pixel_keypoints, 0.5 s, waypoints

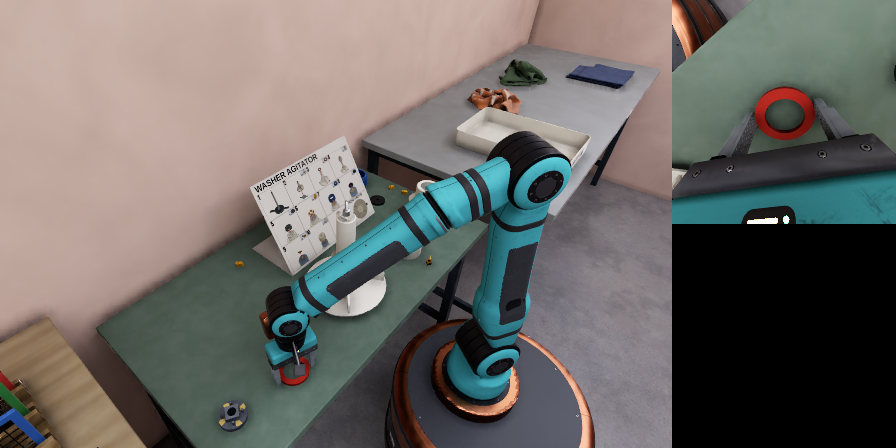R -102 356 996, 0 77 64, -86 33 -40, 80. Base. Camera 921, 0 -77 -64

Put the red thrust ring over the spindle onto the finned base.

R454661486475692486440719488 B500500500
